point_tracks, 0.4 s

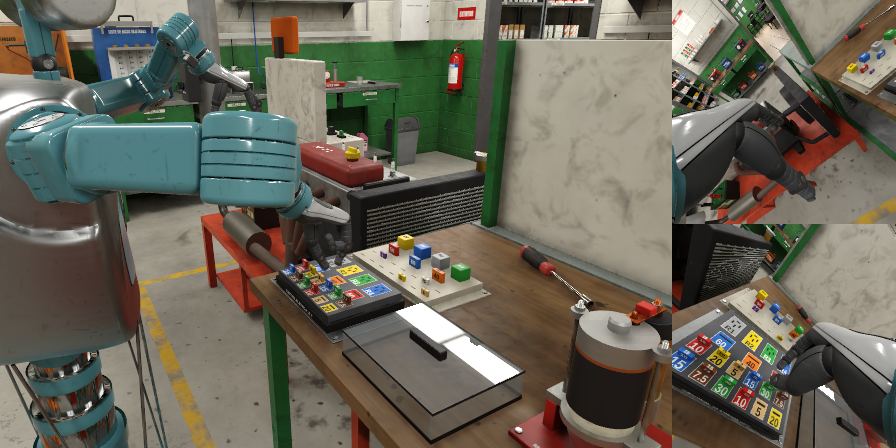R -8 66 898, 9 92 39, 89 -25 38, 3, tips 15 34 124, 16 60 125, 7 43 68. L -236 -239 1171, 2 93 36, -87 19 -45, 96, tips 15 12 123, 21 -106 124, 4 -106 125. Base. Camera 480, -2 -93 -36
0: (323.6, 197.6, 0.852)
1: (324.7, 261.6, 0.894)
2: (336.1, 258.0, 0.903)
3: (0.015, 0.034, 0.124)
4: (0.016, 0.060, 0.125)
5: (0.007, 0.043, 0.068)
10: (229.8, 68.2, 1.128)
11: (210.2, 123.9, 1.144)
12: (257.7, 119.2, 1.197)
13: (0.015, 0.012, 0.123)
14: (0.021, -0.106, 0.124)
15: (0.004, -0.106, 0.125)
base: (0.000, 0.000, 0.000)

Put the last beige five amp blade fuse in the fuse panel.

0: (377.4, 192.4, 0.854)
1: (375.5, 256.6, 0.897)
2: (386.6, 252.8, 0.906)
3: (0.016, 0.034, 0.124)
4: (0.015, 0.060, 0.125)
5: (0.006, 0.044, 0.074)
10: (229.9, 68.4, 1.128)
11: (210.3, 124.1, 1.144)
12: (257.7, 119.4, 1.197)
